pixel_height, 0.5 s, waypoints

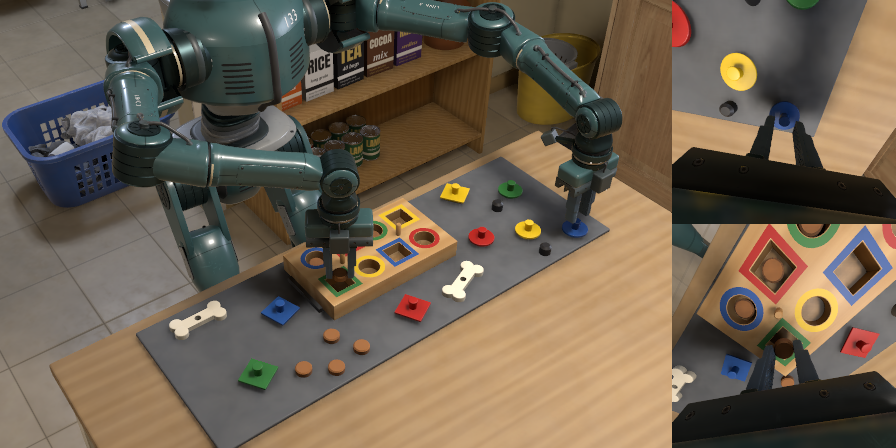R -9 1001 1051, 0 100 0, 100 0 1, 26. L 440 1014 1215, 0 100 0, 82 0 57, 27. Base. Camera 1073, -1 65 76, 100 2 0

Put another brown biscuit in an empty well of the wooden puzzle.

R339275058500500500497 B500500500
